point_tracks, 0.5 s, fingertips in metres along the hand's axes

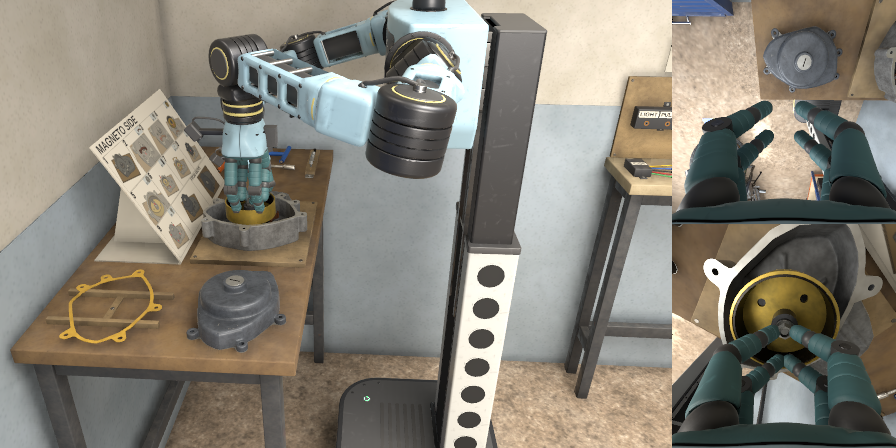R -178 -66 1327, 8 85 52, -59 -38 71, 9, tips 19 -11 131, 19 13 130, -19 5 130, -19 -6 130. L -138 -41 947, 0 88 47, 6 -47 88, 23, tips 19 19 131, 19 -20 131, -19 -20 131, -19 20 131. Base. Camera 1520, 0 -88 -47
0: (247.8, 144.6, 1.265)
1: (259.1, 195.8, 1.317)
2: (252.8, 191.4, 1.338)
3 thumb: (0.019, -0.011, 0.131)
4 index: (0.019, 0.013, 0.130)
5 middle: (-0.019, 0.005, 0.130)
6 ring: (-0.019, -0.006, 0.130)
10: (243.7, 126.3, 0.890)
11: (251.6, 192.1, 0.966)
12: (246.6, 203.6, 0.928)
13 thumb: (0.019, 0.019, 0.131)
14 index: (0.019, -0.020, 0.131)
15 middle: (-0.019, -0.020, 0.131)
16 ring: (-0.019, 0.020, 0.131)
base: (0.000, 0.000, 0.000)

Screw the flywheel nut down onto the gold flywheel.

0: (248.1, 146.0, 1.260)
1: (252.3, 199.3, 1.303)
2: (258.1, 196.1, 1.318)
3 thumb: (0.019, -0.004, 0.128)
4 index: (0.019, 0.001, 0.126)
5 middle: (-0.019, -0.004, 0.125)
6 ring: (-0.019, 0.004, 0.125)
10: (243.9, 126.0, 0.891)
11: (251.8, 191.9, 0.966)
12: (246.8, 203.2, 0.929)
15 middle: (-0.019, -0.019, 0.130)
